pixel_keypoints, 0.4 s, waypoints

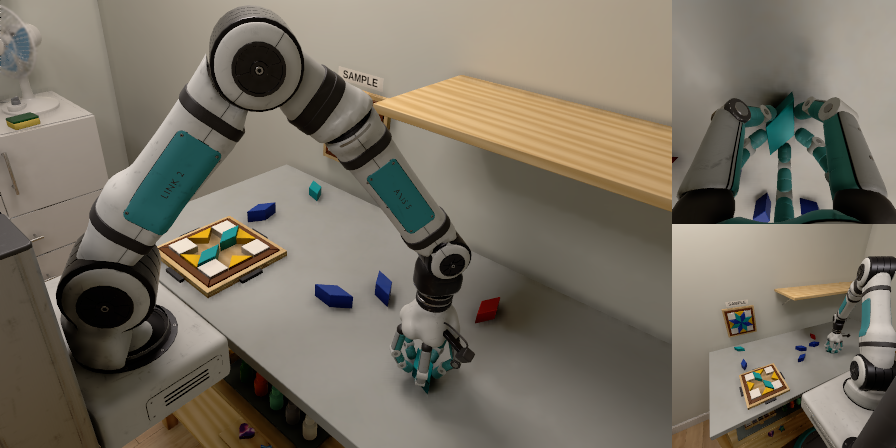R 156 256 915, -4 85 52, -87 -29 41, 39, tips 0 -29 147, 30 -9 146, 13 18 147, -17 25 147, -29 -9 147. Base. Camera 722, 4 -85 -52

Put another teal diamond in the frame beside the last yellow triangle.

R593633500595714504573701496t500504499i494501499m496494499r504494498l506502498 B500501500
